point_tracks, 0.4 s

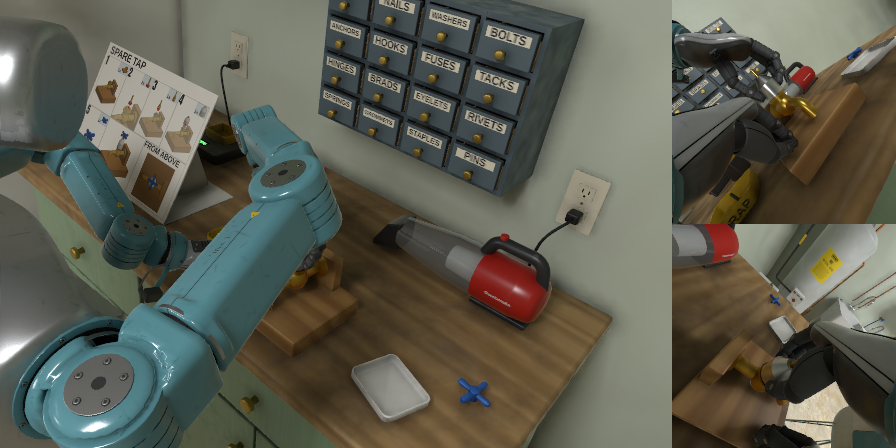R -66 52 970, -11 83 54, 71 45 -55, 32, tips 17 23 124, 24 71 125, 6 70 124. L -162 114 1008, 35 67 65, -86 50 -5, 0, tips 15 -49 121, 24 -51 126, 6 -51 125. Base. Camera 713, 11 -83 -55
0: (302.3, 192.8, 0.905)
1: (286.5, 245.9, 0.984)
2: (306.8, 260.4, 0.956)
3: (0.017, 0.023, 0.124)
4: (0.024, 0.071, 0.125)
5: (0.006, 0.070, 0.124)
10: (210.9, 243.4, 0.930)
11: (239.4, 289.5, 1.008)
12: (249.1, 283.9, 1.009)
13: (0.015, -0.049, 0.121)
14: (0.024, -0.051, 0.126)
15: (0.006, -0.051, 0.125)
base: (0.000, 0.000, 0.000)

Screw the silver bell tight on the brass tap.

0: (302.5, 192.6, 0.905)
1: (289.9, 243.7, 0.989)
2: (304.2, 261.5, 0.952)
3: (0.017, 0.022, 0.124)
4: (0.024, 0.073, 0.125)
5: (0.006, 0.072, 0.124)
10: (210.9, 246.4, 0.935)
11: (238.3, 292.6, 1.012)
12: (248.1, 287.0, 1.014)
13: (0.017, -0.058, 0.117)
14: (0.022, -0.041, 0.122)
15: (0.005, -0.042, 0.121)
